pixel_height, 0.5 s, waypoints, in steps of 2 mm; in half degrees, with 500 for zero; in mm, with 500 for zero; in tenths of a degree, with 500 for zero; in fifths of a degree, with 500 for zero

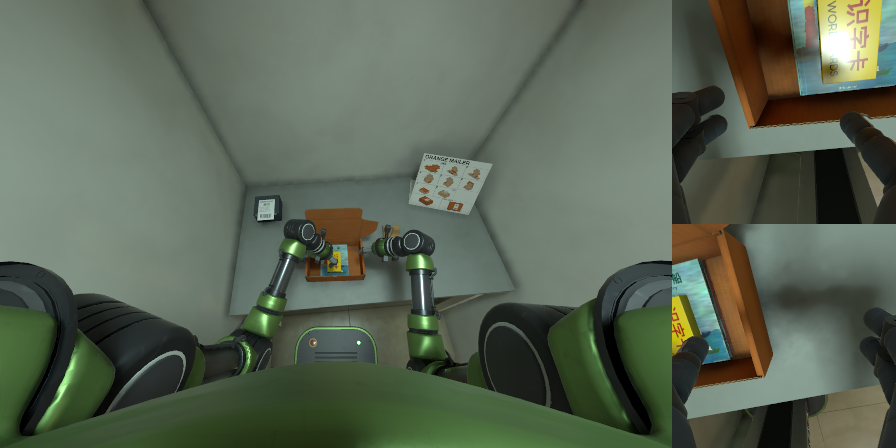R 162 814 334, -4 97 22, 99 7 -9, 114, tips 0 -67 147, 12 65 147, -12 65 147. L -69 827 307, -13 99 2, 96 13 -23, 84, tips 0 51 145, 12 -50 146, -12 -50 146. Base. Head 0 60. Camera 1744, 0 87 50, 100 0 0

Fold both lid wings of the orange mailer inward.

R375227489524444527466t500519499i500485499m500485499 L301252481518510493492t500496500i500504500m500503500 B500500500
